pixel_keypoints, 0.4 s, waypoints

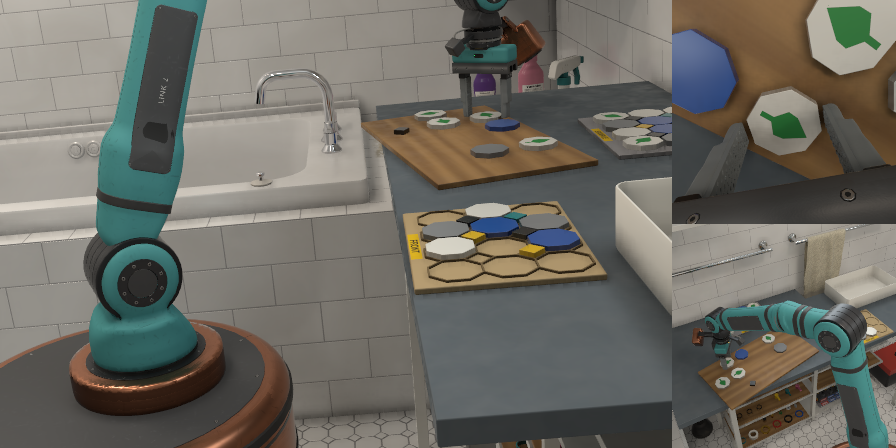R 283 -213 1772, 9 94 32, -84 -10 54, 65. Camera 415, -9 -94 -32

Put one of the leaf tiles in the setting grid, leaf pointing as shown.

R646238501660334507637332495
